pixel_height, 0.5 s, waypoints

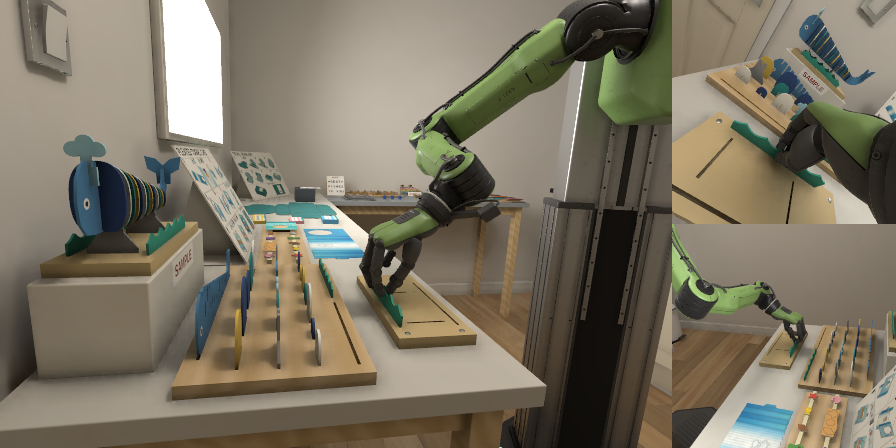R 87 208 563, -15 99 4, -97 -14 -21, 0, tips 15 41 123, 21 55 125, 4 54 124, -10 40 66. Base. Camera 250, 1 18 98, 100 -3 0

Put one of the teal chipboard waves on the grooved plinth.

R384291036500500500500t499496500i499502500m500503500r500500501 B500500500
